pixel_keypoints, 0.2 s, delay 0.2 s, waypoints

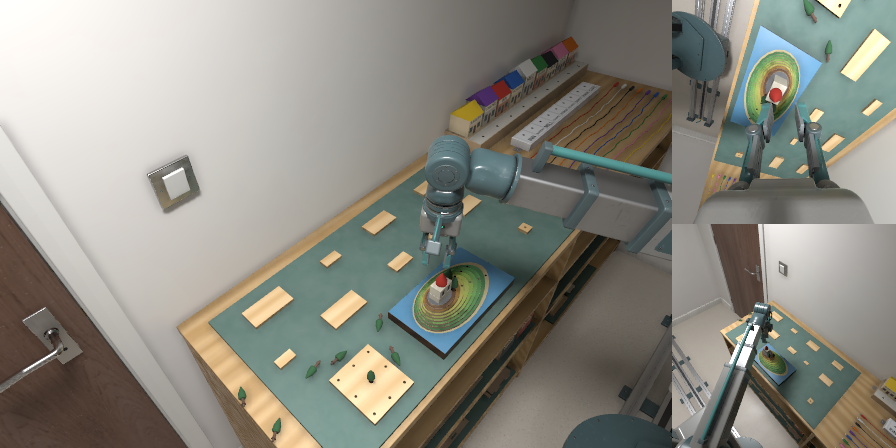R 200 67 873, 7 73 68, -96 -14 26, 28. Base. Camera 1696, -7 -73 -68

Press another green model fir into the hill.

R560563436570637434546617451 B500500500
